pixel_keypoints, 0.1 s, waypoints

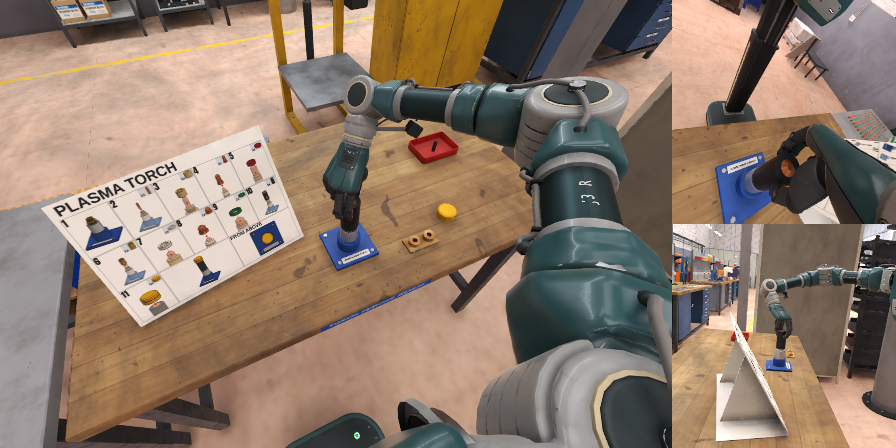R 33 -40 658, 1 60 80, -42 73 -54, 37, tips 14 20 124, 24 72 125, 6 72 125, -10 40 58, -21 40 53. Base. Head -24 53. Camera 660, 0 -60 -80

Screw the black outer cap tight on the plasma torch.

R515411500519464492508480510t503520495i499489498m501490497r500500500l500500500 B501500500 E502497
